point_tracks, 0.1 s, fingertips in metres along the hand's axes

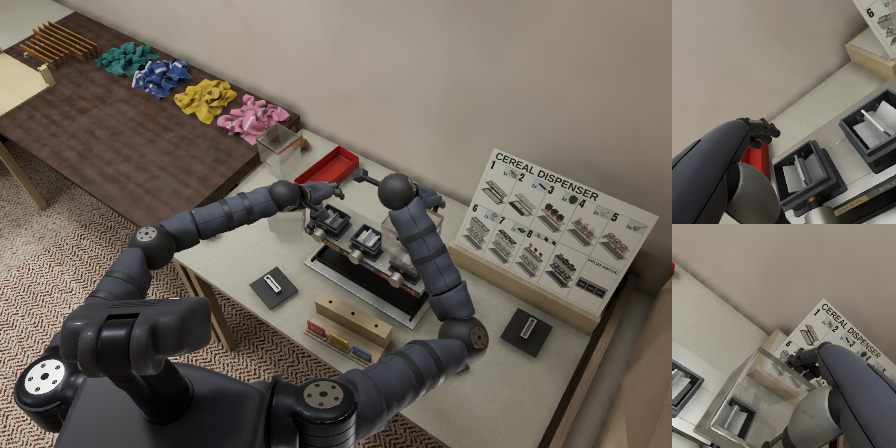R 180 -11 1229, 6 64 77, 60 -64 49, 96, tips 15 -11 123, 21 100 125, 4 100 125, -13 101 122, -28 106 101. L -27 -28 1419, 12 54 83, -58 72 -38, 96, tips 15 20 119, 21 -113 120, 4 -114 121, -13 -115 118, -28 -110 98. Base. Camera 1337, -5 -62 -78
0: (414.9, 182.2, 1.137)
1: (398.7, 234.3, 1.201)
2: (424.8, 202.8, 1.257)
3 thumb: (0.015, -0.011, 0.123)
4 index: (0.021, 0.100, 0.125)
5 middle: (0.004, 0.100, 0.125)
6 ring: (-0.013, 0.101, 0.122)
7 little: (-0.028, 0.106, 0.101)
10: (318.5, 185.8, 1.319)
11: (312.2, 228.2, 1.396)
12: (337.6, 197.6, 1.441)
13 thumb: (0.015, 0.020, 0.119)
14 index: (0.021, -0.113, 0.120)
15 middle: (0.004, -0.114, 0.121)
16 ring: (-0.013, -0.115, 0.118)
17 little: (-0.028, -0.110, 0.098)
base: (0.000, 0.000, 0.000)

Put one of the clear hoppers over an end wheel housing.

0: (415.2, 183.2, 1.141)
1: (400.8, 233.4, 1.207)
2: (423.6, 206.1, 1.257)
3 thumb: (0.015, 0.014, 0.127)
4 index: (0.021, 0.087, 0.127)
5 middle: (0.004, 0.093, 0.126)
6 ring: (-0.012, 0.098, 0.122)
10: (318.4, 185.9, 1.319)
11: (312.2, 228.3, 1.396)
12: (337.5, 197.7, 1.441)
13 thumb: (0.015, 0.021, 0.119)
17 little: (-0.028, -0.112, 0.097)
